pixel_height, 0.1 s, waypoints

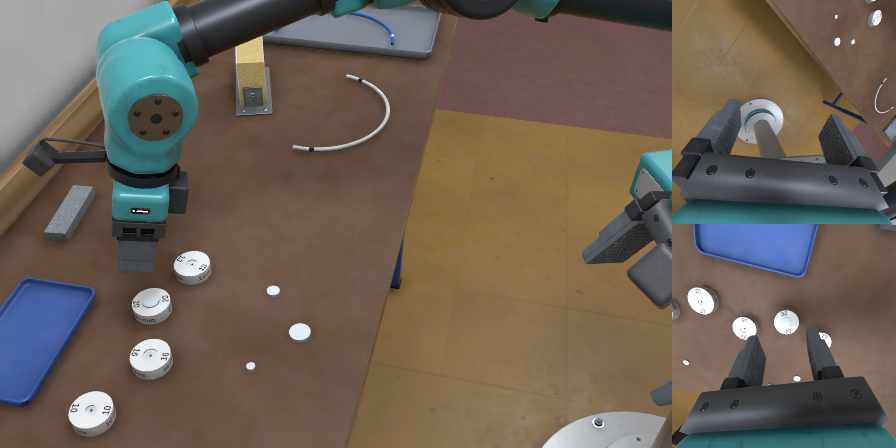R -224 543 572, -23 97 -5, -19 0 98, 50. L 209 370 317, -38 90 19, -25 -30 92, 94. Camera 655, 0 67 74, 100 0 0

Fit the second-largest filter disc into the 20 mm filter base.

done
